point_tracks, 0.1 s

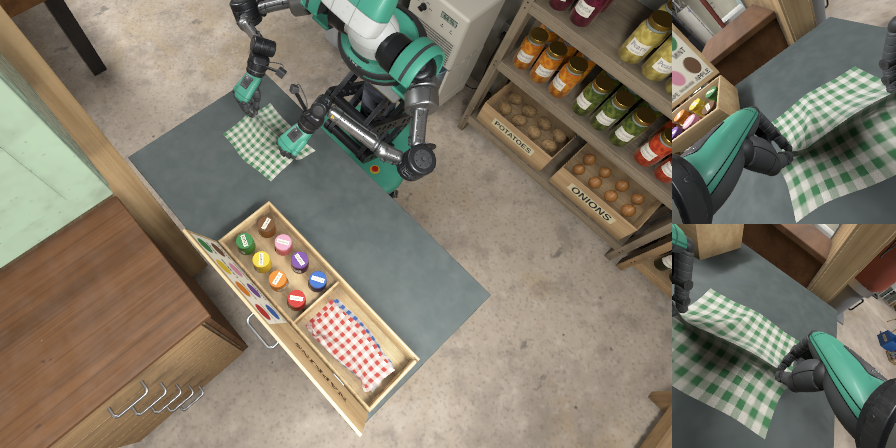R -275 -373 1451, 6 47 88, -72 63 -29, 0, tips 15 42 125, 16 56 125, 7 45 62, -10 43 56, -22 42 51. L -158 -237 1402, -14 26 95, 77 -58 27, 0, tips 13 -35 124, 17 -47 124, 6 -45 63, -10 -43 56, -22 -42 51. Base. Camera 1264, 5 -37 -93
0: (244.4, 85.0, 1.345)
1: (255.4, 110.1, 1.454)
2: (250.8, 113.4, 1.448)
3: (0.015, 0.042, 0.125)
4: (0.016, 0.056, 0.125)
5: (0.007, 0.045, 0.062)
6: (-0.010, 0.043, 0.056)
7: (-0.022, 0.042, 0.051)
10: (287.5, 132.6, 1.287)
11: (288.7, 148.1, 1.404)
12: (283.8, 151.4, 1.399)
13: (0.013, -0.035, 0.124)
14: (0.017, -0.047, 0.124)
15: (0.006, -0.045, 0.063)
16: (-0.010, -0.043, 0.056)
17: (-0.022, -0.042, 0.051)
base: (0.000, 0.000, 0.000)

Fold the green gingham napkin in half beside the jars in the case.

0: (244.2, 84.1, 1.340)
1: (255.3, 109.3, 1.449)
2: (250.6, 112.7, 1.443)
3: (0.016, 0.056, 0.120)
4: (0.018, 0.045, 0.121)
6: (-0.010, 0.044, 0.056)
7: (-0.021, 0.042, 0.051)
10: (287.3, 131.7, 1.283)
11: (288.5, 147.4, 1.400)
12: (283.6, 150.7, 1.394)
13: (0.017, -0.049, 0.120)
14: (0.020, -0.035, 0.119)
16: (-0.011, -0.043, 0.056)
